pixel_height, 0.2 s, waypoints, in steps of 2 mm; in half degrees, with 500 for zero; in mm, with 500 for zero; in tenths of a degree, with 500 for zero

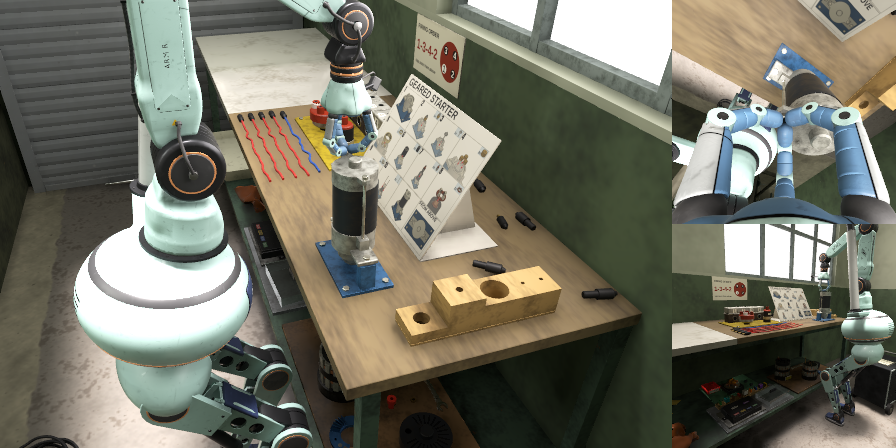R 21 488 1002, 0 100 0, 36 0 -93, 5, tips 0 -10 133, 10 4 133, -9 6 133. Base. Camera 1509, 0 55 84, 100 0 0

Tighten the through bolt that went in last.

R345151511500504500495t500513490i480493484m515488485 B500500500
